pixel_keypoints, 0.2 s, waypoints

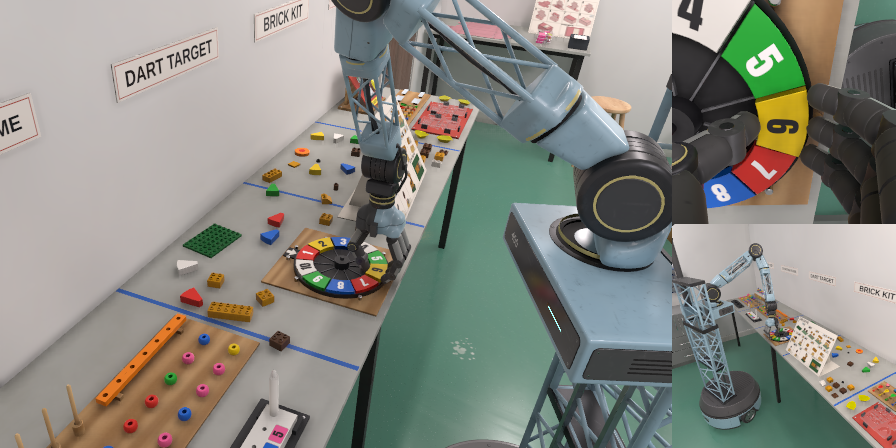R 103 105 1340, -1 86 50, 94 19 -30, 40, tips 0 -33 176, 30 27 178, 0 30 179, -30 27 178. Base. Camera 826, 6 -85 -53

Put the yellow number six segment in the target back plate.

R543499500532559498549564501t500504499i500500500m500495499r500500500 B500500500
